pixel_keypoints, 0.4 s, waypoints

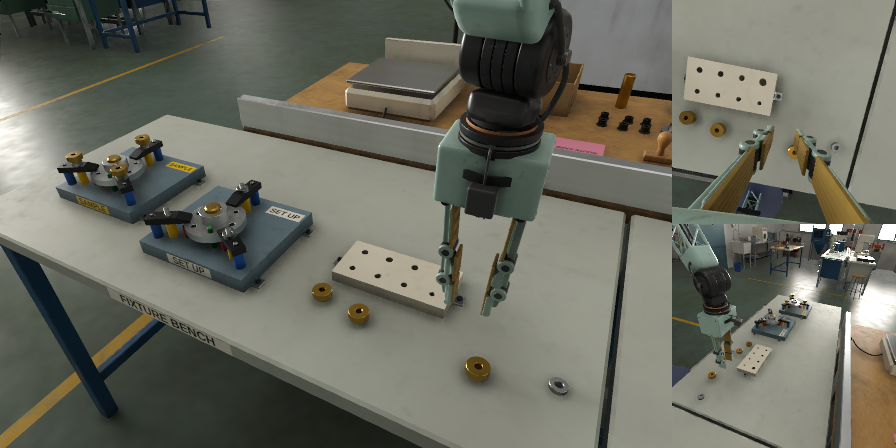R 194 97 673, 4 81 59, 89 23 -38, 41. Base. Camera 579, -5 -81 -58

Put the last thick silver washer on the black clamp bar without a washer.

R744599412697683426745711415 B500500500
